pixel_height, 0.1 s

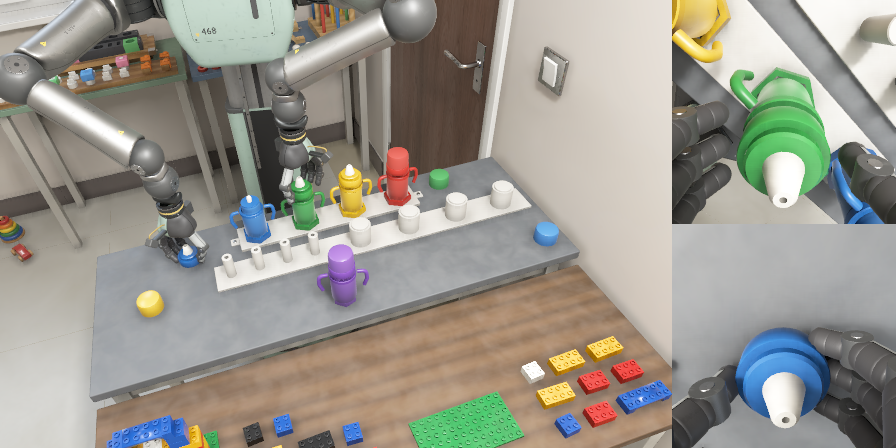R -439 913 902, 0 100 0, -91 0 40, 50, tips 0 -35 144, 23 24 146, 0 33 147, -23 24 146. L -148 806 1009, -1 100 1, -50 0 -86, 71, tips 0 45 145, 23 -43 146, 0 -43 146, -23 -43 146. Base. Camera 933, -5 68 73, 100 7 0

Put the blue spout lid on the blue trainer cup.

R188253021500500500485t500545480i500474490m500462485r500476491 L300186128500500500491t500495500i500506500m500505500r500505500 B500500500
